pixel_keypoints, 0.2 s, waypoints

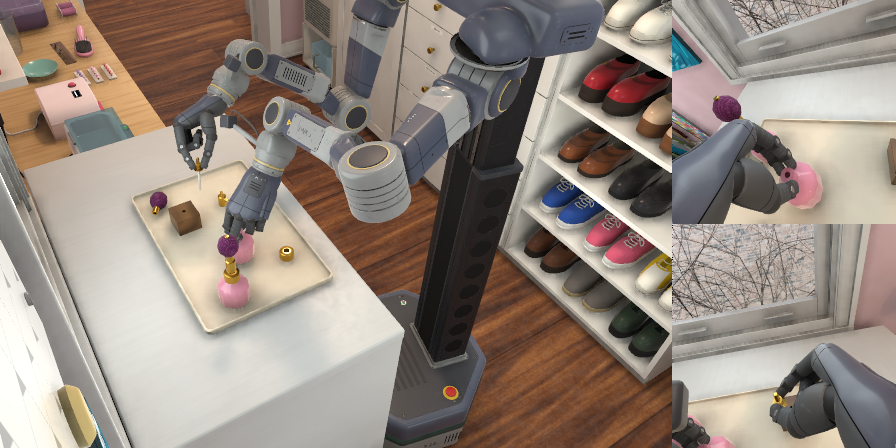R -273 -121 1216, 9 100 0, -99 8 -14, 1, tips 15 34 124, 16 56 125, 6 44 67, -10 41 60, -21 41 54. L -188 10 1193, -22 64 74, 36 -65 67, 10, tips 15 -33 125, 24 -58 126, 6 -59 125, -10 -43 56, -22 -42 51. Base. Camera 936, 3 -71 -70

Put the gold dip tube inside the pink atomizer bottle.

R356322501365412501358413502t500506499i501495498m500500500r499501499l500500500 L408443500404501497400511503t501489497i498507498m500506497r500500500l500500500
